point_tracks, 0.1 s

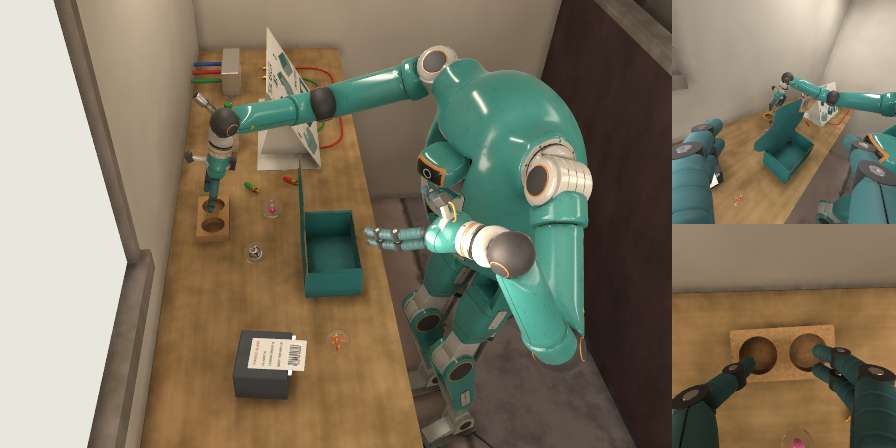R -329 -71 1643, -27 73 63, -12 -67 73, 62, tips 0 -40 146, 12 39 146, -12 39 146. L 117 -18 1123, -65 -28 71, 70 -56 43, 126, tips 0 75 145, 12 -74 147, -12 -74 147. Base. Camera 1129, 2 -75 -66
0: (216.8, 159.8, 1.568)
1: (209.6, 206.0, 1.613)
2: (210.5, 186.3, 1.673)
3: (0.000, -0.040, 0.146)
4: (0.012, 0.039, 0.146)
5: (-0.012, 0.039, 0.146)
10: (452.1, 232.1, 1.039)
11: (425.8, 191.0, 1.155)
12: (372.3, 236.2, 1.092)
13: (0.000, 0.075, 0.145)
14: (0.012, -0.074, 0.147)
15: (-0.012, -0.074, 0.147)
base: (0.000, 0.000, 0.000)

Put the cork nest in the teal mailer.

0: (217.9, 167.0, 1.582)
1: (210.8, 211.5, 1.630)
2: (211.5, 194.0, 1.684)
3: (0.000, -0.035, 0.146)
4: (0.012, 0.034, 0.146)
5: (-0.012, 0.034, 0.146)
10: (452.0, 232.2, 1.039)
11: (425.8, 191.1, 1.155)
12: (372.3, 236.3, 1.092)
